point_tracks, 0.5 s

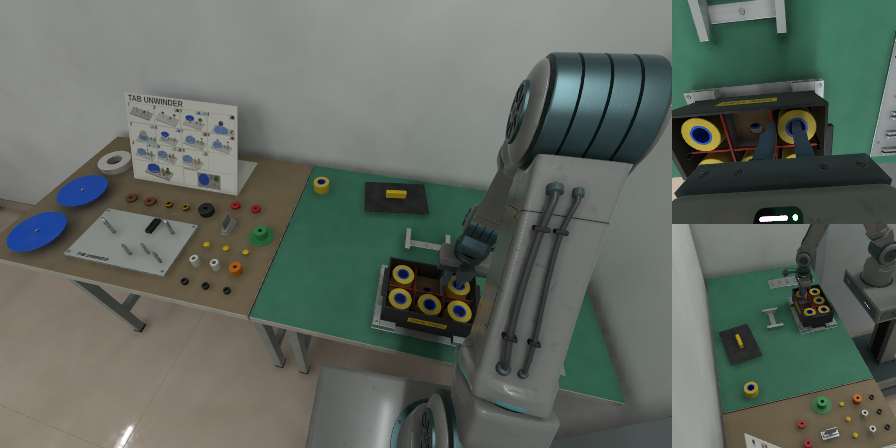R 294 145 767, 0 65 76, 97 17 -15, 23. Base. Camera 1570, 0 -65 -76
0: (467.3, 253.4, 0.676)
1: (442.7, 278.9, 0.771)
2: (460.3, 282.3, 0.764)
base: (0.000, 0.000, 0.000)

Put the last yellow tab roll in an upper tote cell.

0: (449.3, 228.9, 0.671)
1: (426.1, 257.4, 0.766)
2: (445.3, 261.0, 0.759)
